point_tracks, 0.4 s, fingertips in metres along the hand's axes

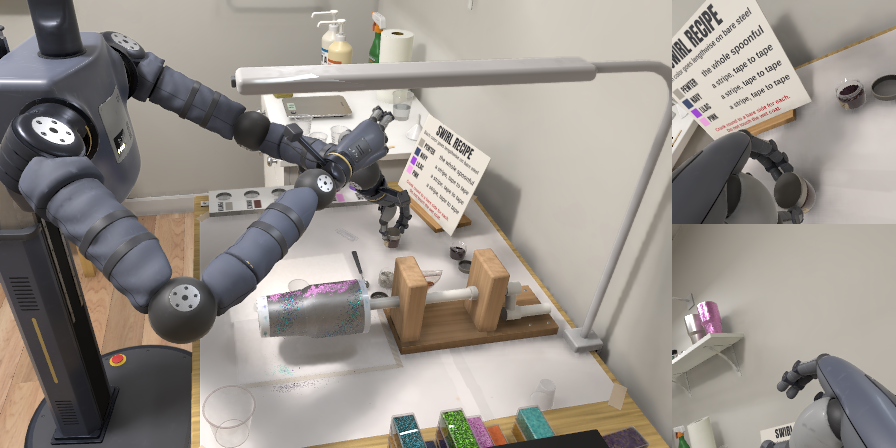R 54 -198 1122, 6 -39 92, 83 -49 -26, 55, tips 15 12 125, 23 82 126, 7 81 126, -10 40 66, -21 39 59. L 138 18 1364, -2 83 56, -71 38 -60, 34, tips 14 -22 124, 23 -71 125, 7 -70 125, -10 -43 56, -22 -41 51. Base. Camera 811, 3 -83 -56
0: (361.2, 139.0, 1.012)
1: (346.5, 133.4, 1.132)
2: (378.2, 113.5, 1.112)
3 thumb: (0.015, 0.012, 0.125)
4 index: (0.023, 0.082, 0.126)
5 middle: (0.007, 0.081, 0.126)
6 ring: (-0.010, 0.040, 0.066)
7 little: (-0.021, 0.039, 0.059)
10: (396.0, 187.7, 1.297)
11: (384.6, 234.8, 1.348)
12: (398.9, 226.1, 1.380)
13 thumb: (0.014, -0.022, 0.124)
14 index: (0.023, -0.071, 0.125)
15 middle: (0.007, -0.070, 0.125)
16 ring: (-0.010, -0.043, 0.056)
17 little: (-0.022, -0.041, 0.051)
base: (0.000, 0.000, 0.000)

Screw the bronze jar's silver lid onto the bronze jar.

0: (361.6, 139.1, 1.012)
1: (346.8, 133.5, 1.132)
2: (378.5, 113.6, 1.113)
3 thumb: (0.015, 0.011, 0.125)
4 index: (0.024, 0.082, 0.126)
6 ring: (-0.010, 0.041, 0.066)
10: (396.6, 184.6, 1.293)
11: (387.0, 230.8, 1.348)
12: (397.1, 224.8, 1.371)
13 thumb: (0.018, -0.052, 0.115)
14 index: (0.021, -0.055, 0.121)
15 middle: (0.005, -0.056, 0.120)
16 ring: (-0.010, -0.042, 0.056)
17 little: (-0.021, -0.041, 0.051)
